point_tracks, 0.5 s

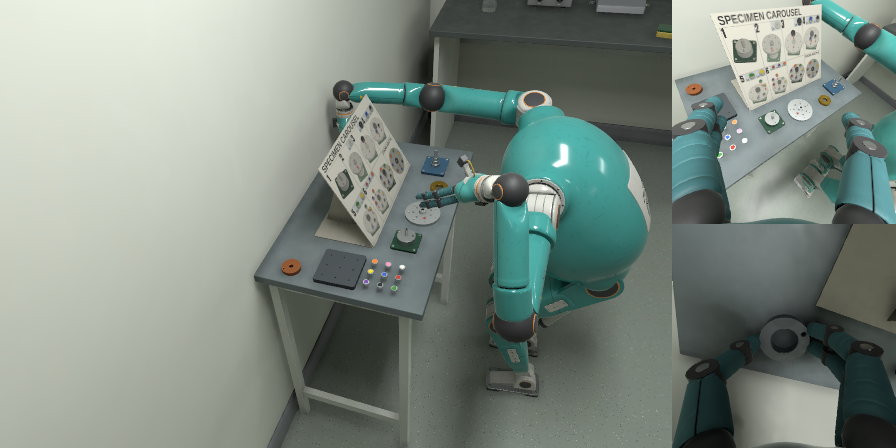R 43 -270 1963, 8 75 66, 2 66 -75, 50, tips 0 -35 146, 12 33 147, -12 33 147. L 271 -92 1324, -37 -9 92, 83 -48 28, 126, tips 0 75 145, 12 -74 147, -12 -74 147. Base. Camera 1143, -8 -74 -67
0: (344.6, 120.0, 1.884)
1: (346.5, 143.6, 1.989)
2: (347.2, 154.3, 1.937)
3: (0.000, -0.035, 0.146)
4: (0.012, 0.033, 0.147)
5: (-0.012, 0.033, 0.147)
10: (475.5, 187.2, 1.213)
11: (468.2, 172.1, 1.345)
12: (422.3, 199.5, 1.303)
13: (0.000, 0.075, 0.145)
14: (0.012, -0.074, 0.147)
15: (-0.012, -0.074, 0.147)
base: (0.000, 0.000, 0.000)

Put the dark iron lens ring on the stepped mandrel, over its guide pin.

0: (344.7, 117.3, 1.879)
1: (346.7, 142.4, 1.978)
2: (347.2, 150.4, 1.938)
3: (0.000, -0.006, 0.136)
4: (0.012, 0.011, 0.141)
5: (-0.012, 0.010, 0.140)
10: (475.5, 187.2, 1.213)
11: (468.2, 172.1, 1.345)
12: (422.2, 199.5, 1.303)
